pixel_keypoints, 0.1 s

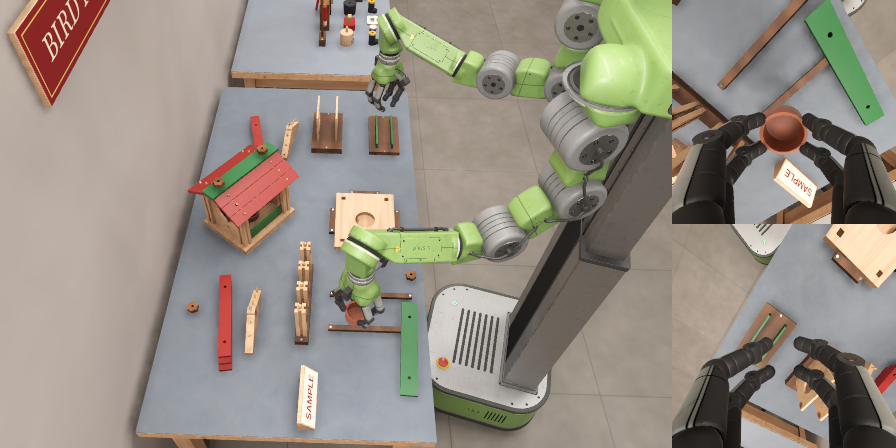R 145 -368 1642, -2 63 78, -81 44 -38, 22, tips 18 -19 147, 18 19 146, -18 19 146, -18 -19 147. L 51 203 1284, -2 63 78, 71 56 -43, 39, tips 19 27 146, 18 -28 146, -18 -28 146, -18 26 146. Base. Camera 1254, 1 -62 -78

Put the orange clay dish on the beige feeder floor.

R548269499549316498540322501t500500500i500500501m500500501r500500500 L520589501524638503511620499t499483495i500524492m500523493r500478493 B499499500
